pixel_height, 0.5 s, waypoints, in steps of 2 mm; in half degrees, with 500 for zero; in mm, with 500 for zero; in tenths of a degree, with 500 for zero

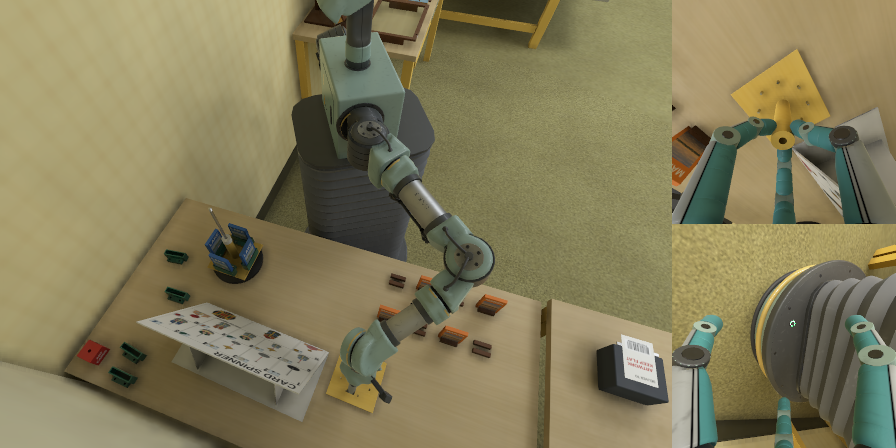R 86 1413 1172, 21 87 -44, -26 -39 -88, 142, tips 0 -82 147, 71 41 147, -71 41 147. L 45 981 161, -1 100 -1, -38 -1 -92, 19, tips 0 17 145, 15 -9 145, -15 -8 145. Base. Camera 1820, -1 85 53, 100 1 0

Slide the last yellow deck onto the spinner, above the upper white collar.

R355177204m500500500 L370339474500507500485t500483491i478513486m522511487 B500500500
